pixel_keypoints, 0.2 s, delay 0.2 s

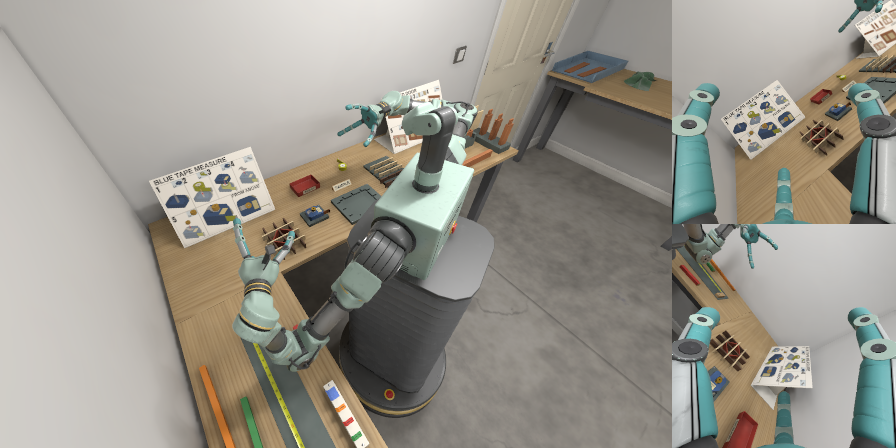R 59 -357 1129, -73 55 -40, -65 -74 17, 142, tips 0 -82 147, 71 41 147, -71 41 147. L -200 44 802, -14 -66 73, 99 -15 6, 142, tips 0 82 147, 71 -41 147, -71 -41 147. Base. Camera 979, -3 -69 -73

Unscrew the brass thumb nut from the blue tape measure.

R536337499529379500501335499 L422576499454516499394530499 B529492517
